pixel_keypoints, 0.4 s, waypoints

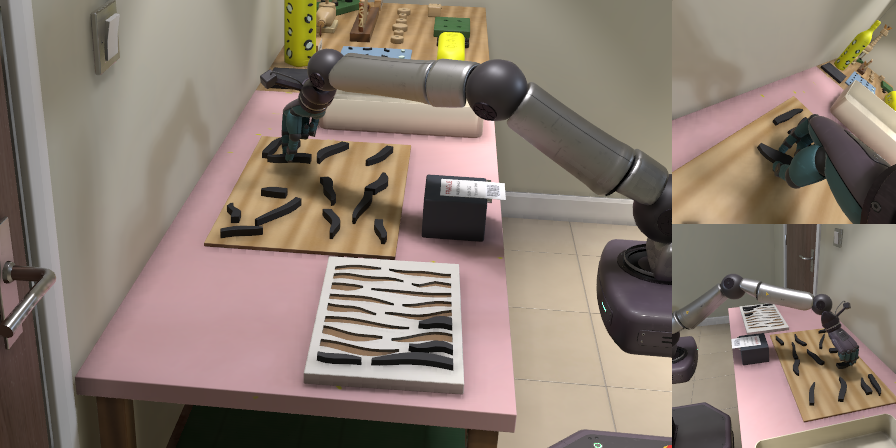R -95 -142 2007, -19 91 38, -25 -41 88, 5, tips 15 33 124, 16 62 125, 6 44 67, -10 41 59, -21 40 53. Base. Camera 774, 2 -91 -42

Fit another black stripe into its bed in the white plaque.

R478320445468413448466407446t501508498i501492498m500500496r500501498l500501498
